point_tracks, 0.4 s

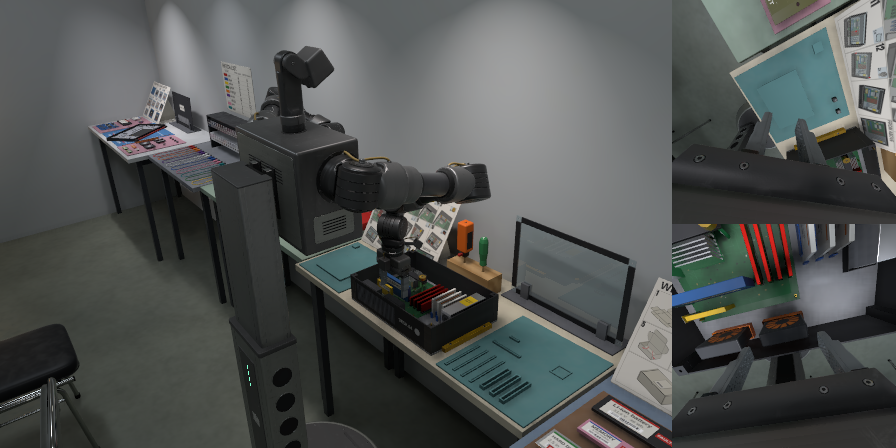R 181 197 1752, 7 91 42, 55 31 -77, 90. L -8 -55 2084, 7 90 42, 99 -3 -11, 33. Base. Camera 1054, -7 -91 -42
0: (392.1, 252.0, 1.702)
1: (382.2, 279.3, 1.795)
2: (404.4, 293.4, 1.710)
10: (330.5, 177.8, 2.034)
11: (340.0, 208.0, 2.081)
12: (325.7, 208.4, 2.087)
base: (0.000, 0.000, 0.000)

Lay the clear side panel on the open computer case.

0: (392.0, 252.1, 1.702)
1: (382.1, 279.3, 1.795)
2: (404.4, 293.4, 1.710)
10: (330.4, 177.8, 2.034)
11: (340.0, 208.0, 2.081)
12: (325.6, 208.4, 2.087)
base: (0.003, 0.000, -0.052)
